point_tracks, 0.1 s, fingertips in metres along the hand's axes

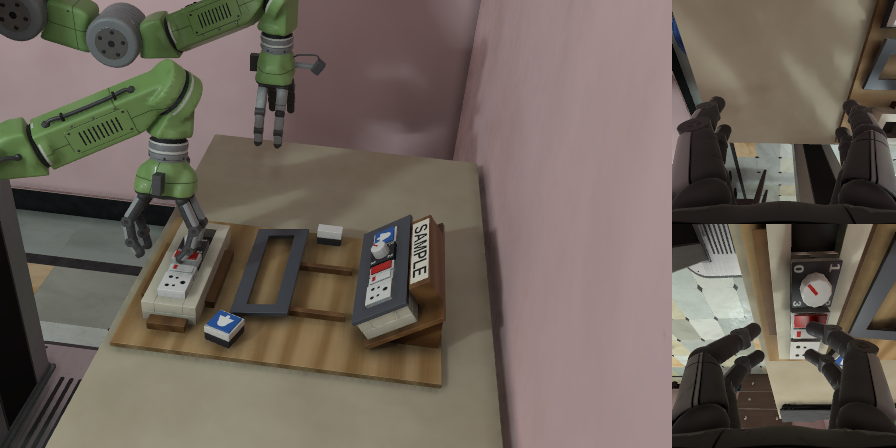R -276 39 1188, -12 94 32, 99 14 -5, 50, tips 18 -33 146, 18 32 146, -18 33 147, -18 -33 146. L -118 -197 1439, -7 82 56, -11 56 -82, 126, tips 18 74 147, 18 -74 147, -18 -74 147, -18 74 147. Base. Camera 805, 6 -82 -56
0: (166.3, 175.1, 1.150)
1: (141.8, 244.1, 1.189)
2: (184.2, 250.2, 1.186)
3 thumb: (0.018, -0.033, 0.146)
4 index: (0.018, 0.032, 0.146)
5 middle: (-0.018, 0.033, 0.147)
6 ring: (-0.018, -0.033, 0.146)
10: (275.5, 62.9, 1.371)
11: (267.1, 138.7, 1.378)
12: (280.7, 105.3, 1.499)
13 thumb: (0.018, 0.074, 0.147)
14 index: (0.018, -0.074, 0.147)
15 middle: (-0.018, -0.074, 0.147)
16 ring: (-0.018, 0.074, 0.147)
base: (0.000, 0.000, 0.000)

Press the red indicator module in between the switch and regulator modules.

0: (166.8, 181.1, 1.154)
1: (142.1, 249.6, 1.194)
2: (184.5, 255.8, 1.190)
3 thumb: (0.018, -0.034, 0.146)
4 index: (0.018, 0.033, 0.146)
10: (275.2, 62.7, 1.371)
11: (266.8, 138.6, 1.378)
12: (280.5, 105.2, 1.499)
